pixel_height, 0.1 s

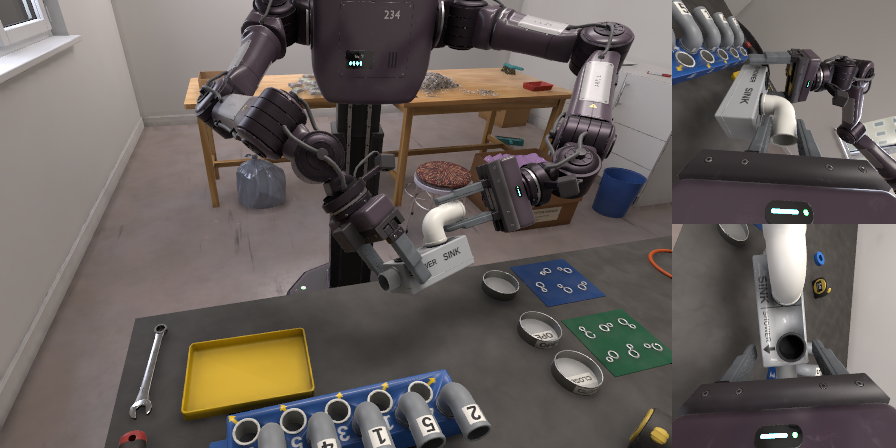R 105 371 435, 61 73 -30, 42 -62 -66, 79. L 183 317 521, -94 27 -19, -33 -81 49, 33. Camera 543, 1 55 84, 100 -2 0

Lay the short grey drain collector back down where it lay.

R402273172505498501460 L447212226500500500467
